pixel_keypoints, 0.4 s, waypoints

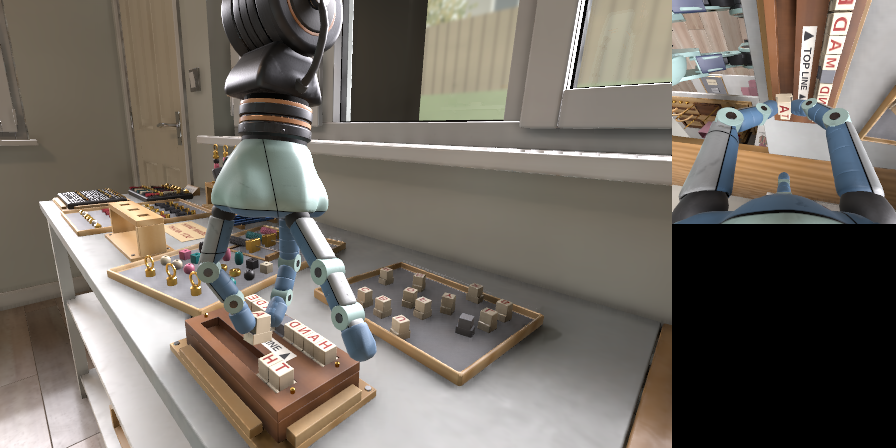R -62 80 309, -7 99 10, 97 5 24, 80, tips 0 -16 147, 14 8 147, -97 56 127. Base. Camera 1003, 2 -97 -25

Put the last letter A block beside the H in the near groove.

R434434497374640501473639490t500502499i497496498m500500499 B500500500
